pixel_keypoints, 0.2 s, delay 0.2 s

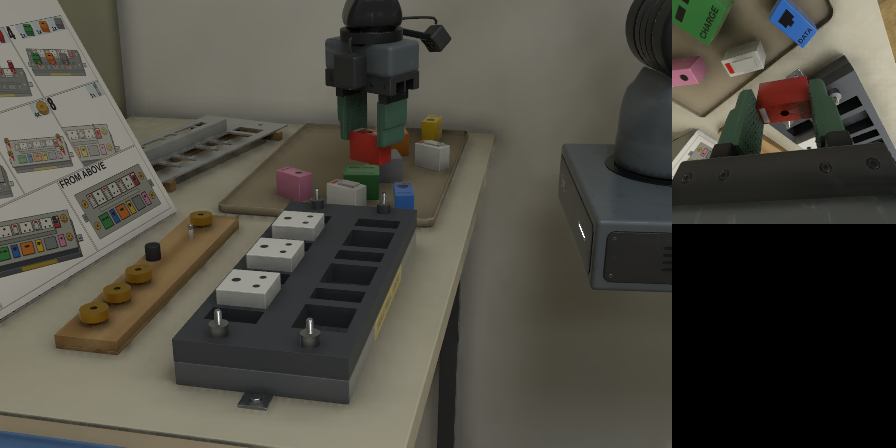R 42 -108 1048, 2 94 35, 75 22 -62, 44. Base. Camera 381, -1 -94 -35

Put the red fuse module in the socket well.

R478228431457393421505396445
